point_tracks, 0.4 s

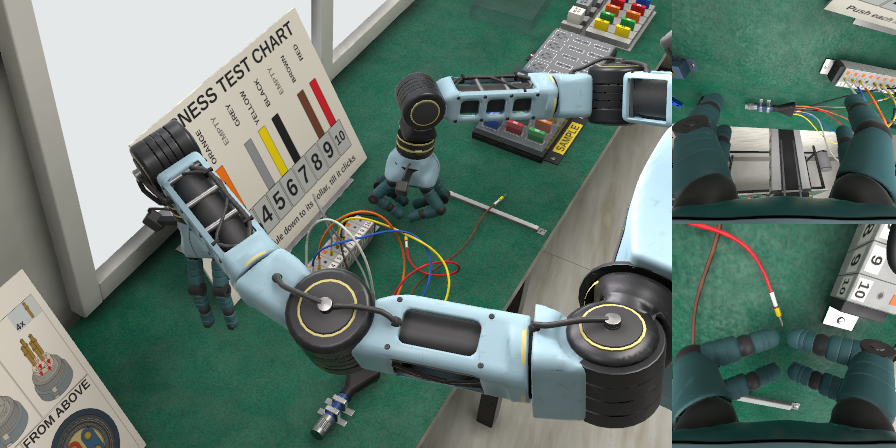R 117 -11 1578, -4 79 61, -96 -20 19, 5, tips 19 -11 108, 19 10 107, -19 11 107, -19 -11 107. L -129 75 1275, 32 70 64, 33 -71 62, 112, tips 19 66 131, 19 -66 131, -19 -66 131, -19 66 131. Base. Camera 1121, 1 -71 -70
0: (412.9, 155.8, 1.505)
1: (413.6, 218.0, 1.576)
2: (398.5, 214.9, 1.581)
3: (0.019, -0.011, 0.108)
4: (0.019, 0.010, 0.107)
5: (-0.019, 0.011, 0.107)
6: (-0.019, -0.011, 0.107)
10: (201.1, 215.5, 1.198)
11: (257.0, 243.3, 1.316)
12: (217.9, 317.6, 1.234)
13: (0.019, 0.066, 0.131)
14: (0.019, -0.066, 0.131)
15: (-0.019, -0.066, 0.131)
16: (-0.019, 0.066, 0.131)
base: (0.000, 0.000, 0.000)

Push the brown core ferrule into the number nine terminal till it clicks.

0: (410.9, 176.6, 1.514)
1: (414.6, 230.6, 1.598)
2: (398.6, 227.2, 1.603)
3: (0.019, -0.012, 0.109)
4: (0.019, 0.012, 0.109)
5: (-0.019, 0.012, 0.109)
6: (-0.019, -0.012, 0.109)
10: (201.2, 215.4, 1.198)
11: (257.1, 243.2, 1.316)
12: (217.9, 317.5, 1.234)
